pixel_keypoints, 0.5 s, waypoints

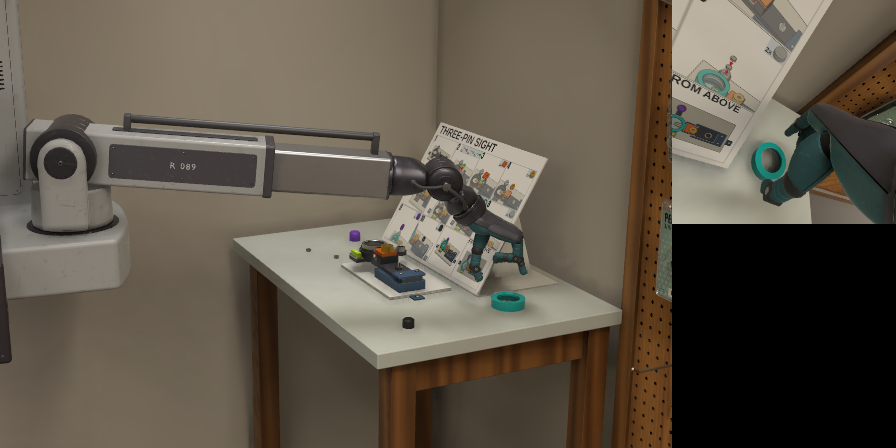R 316 91 2097, 7 95 29, 98 -12 14, 45, tips 15 3 122, 15 91 122, 7 36 87, -8 31 78, -18 32 70. Base. Camera 733, 0 -96 -28

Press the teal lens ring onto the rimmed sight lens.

R674504502654595502689592502t500501500i500499500m500500500r500500499l500500501 B500500500
